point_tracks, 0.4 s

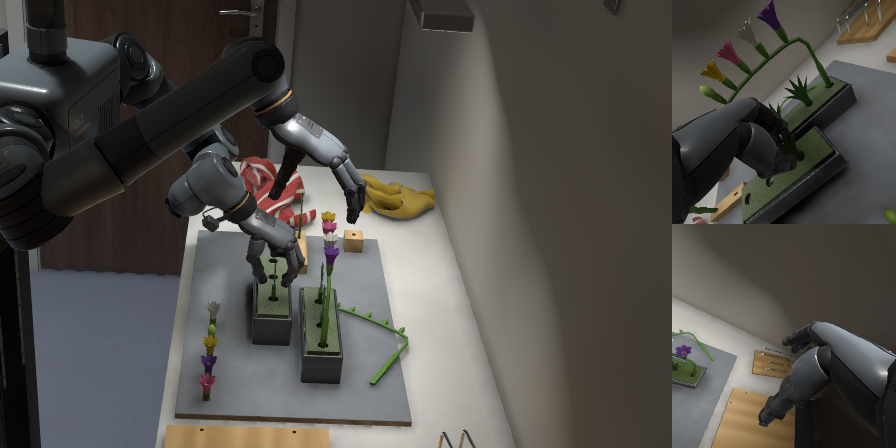R -30 -37 1417, -10 87 48, 98 17 -11, 96, tips 17 -13 122, 29 106 123, 6 107 125, -18 107 121. L -114 98 1808, -2 86 51, -100 -4 3, 25, tips 16 -26 124, 25 -67 124, 6 -67 124, -13 -41 66. Base. Camera 1092, 9 -87 -48
0: (321.6, 121.3, 1.359)
1: (275.2, 191.1, 1.423)
2: (353.6, 204.3, 1.411)
3: (0.017, -0.013, 0.122)
4: (0.029, 0.106, 0.123)
5: (0.006, 0.107, 0.125)
6: (-0.018, 0.107, 0.121)
10: (272.3, 220.0, 1.747)
11: (261.2, 275.6, 1.809)
12: (285.4, 276.5, 1.808)
13: (0.016, -0.026, 0.124)
14: (0.025, -0.067, 0.124)
15: (0.006, -0.067, 0.124)
16: (-0.013, -0.041, 0.066)
base: (0.000, 0.000, 0.000)

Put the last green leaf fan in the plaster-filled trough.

0: (321.6, 121.3, 1.359)
1: (275.3, 191.1, 1.423)
2: (353.6, 204.3, 1.411)
10: (276.9, 193.7, 1.760)
11: (263.5, 249.8, 1.821)
12: (291.0, 251.0, 1.819)
13: (0.016, -0.023, 0.124)
14: (0.025, -0.071, 0.124)
15: (0.006, -0.071, 0.124)
16: (-0.013, -0.041, 0.067)
